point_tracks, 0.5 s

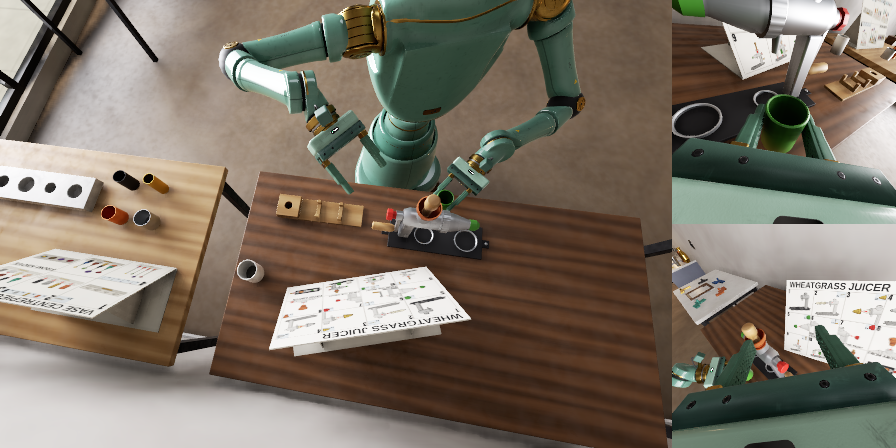R 59 -102 652, 62 77 13, -76 63 -14, 80. L 315 -68 919, -67 72 18, -67 -69 25, 47. Base. Camera 949, -5 -29 -96
0: (327.5, 127.4, 0.637)
1: (381.3, 159.5, 0.659)
2: (345.3, 188.9, 0.645)
10: (472.7, 169.2, 0.898)
11: (433.5, 192.3, 0.928)
12: (450.7, 207.6, 0.911)
base: (0.000, 0.000, 0.000)

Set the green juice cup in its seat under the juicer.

0: (327.3, 127.4, 0.637)
1: (381.1, 159.5, 0.659)
2: (345.1, 188.9, 0.645)
10: (448.0, 180.1, 0.897)
11: (421.8, 215.0, 0.914)
12: (440.5, 222.5, 0.904)
